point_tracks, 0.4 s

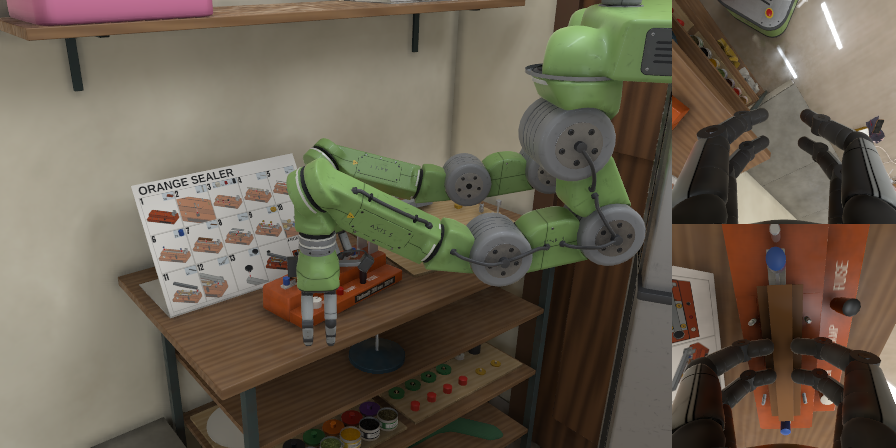R -22 95 1458, 1 92 38, 70 27 -66, 15, tips 18 -17 130, 18 15 130, -18 15 130, -18 -16 130. L -28 178 1068, 1 92 38, 4 38 -92, 35, tips 18 25 147, 18 -25 147, -18 -25 147, -18 25 147. Base. Camera 716, -1 -92 -38
0: (324.7, 216.0, 1.413)
1: (320.1, 262.0, 1.470)
2: (330.7, 266.8, 1.447)
3: (0.018, -0.017, 0.130)
4: (0.018, 0.015, 0.130)
5: (-0.018, 0.015, 0.130)
6: (-0.018, -0.016, 0.130)
10: (316.9, 264.4, 1.022)
11: (318.6, 337.3, 1.043)
12: (318.1, 320.0, 1.093)
13: (0.018, 0.025, 0.147)
14: (0.018, -0.025, 0.147)
15: (-0.018, -0.025, 0.147)
16: (-0.018, 0.025, 0.147)
base: (0.000, 0.000, 0.000)

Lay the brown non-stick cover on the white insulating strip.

0: (324.5, 219.1, 1.416)
1: (322.1, 265.8, 1.468)
2: (328.2, 268.6, 1.455)
3: (0.018, -0.011, 0.127)
4: (0.018, 0.005, 0.126)
5: (-0.018, 0.004, 0.124)
6: (-0.018, -0.004, 0.124)
10: (316.9, 264.5, 1.022)
11: (318.5, 337.4, 1.042)
12: (318.1, 320.0, 1.093)
13: (0.018, 0.026, 0.147)
14: (0.018, -0.026, 0.147)
15: (-0.018, -0.026, 0.147)
16: (-0.018, 0.026, 0.147)
